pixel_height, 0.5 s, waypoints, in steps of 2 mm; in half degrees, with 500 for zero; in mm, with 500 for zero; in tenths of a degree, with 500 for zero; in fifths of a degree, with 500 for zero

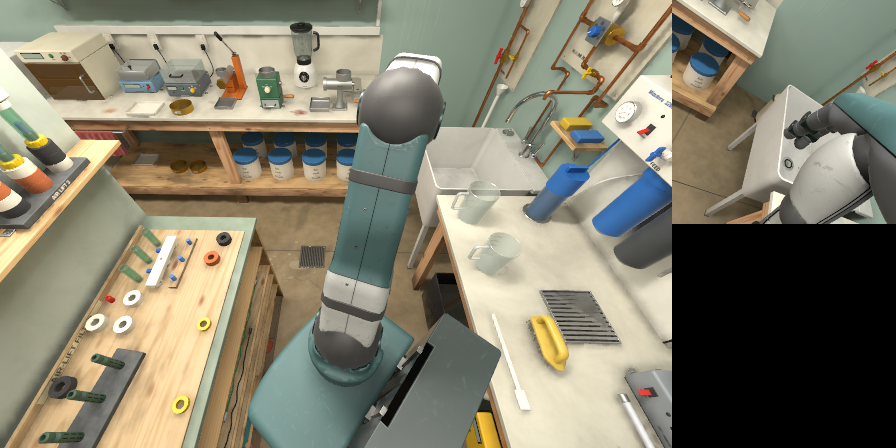R 205 494 730, 0 100 0, 33 0 95, 96, tips 15 -12 123, 21 106 124, 4 106 125. Base. Head -50 52. Camera 1804, 0 79 62, 100 0 0

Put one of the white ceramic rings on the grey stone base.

R399138655500500499500 B612511614
